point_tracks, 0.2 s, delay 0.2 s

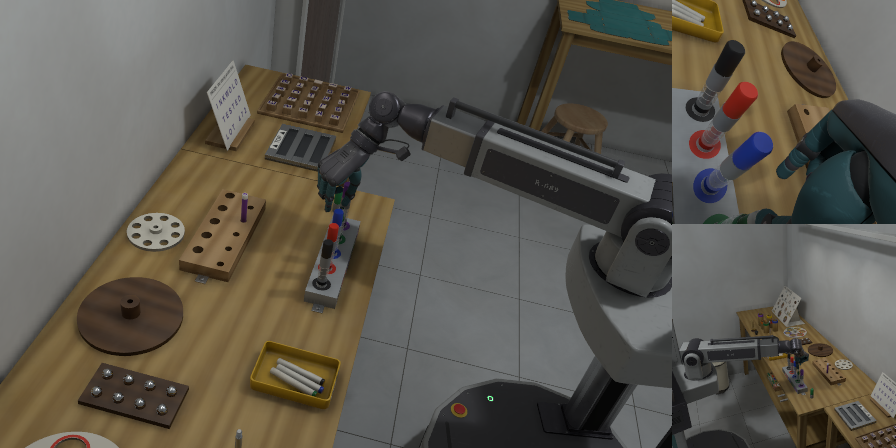R 1 -44 1464, -12 77 63, -82 28 -50, 13, tips 15 25 122, 15 70 123, 6 37 87, -9 31 78, -18 32 70. Camera 1021, 13 -77 -62
0: (342.8, 157.2, 1.388)
1: (341.8, 200.9, 1.472)
2: (329.3, 205.0, 1.455)
3: (0.015, 0.025, 0.122)
4: (0.015, 0.070, 0.123)
5: (0.006, 0.037, 0.087)
6: (-0.009, 0.031, 0.078)
7: (-0.018, 0.032, 0.070)

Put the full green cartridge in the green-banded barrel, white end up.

0: (341.4, 166.0, 1.401)
1: (340.5, 208.8, 1.485)
2: (327.9, 213.0, 1.468)
4: (0.014, 0.070, 0.123)
5: (0.006, 0.037, 0.086)
7: (-0.017, 0.032, 0.070)
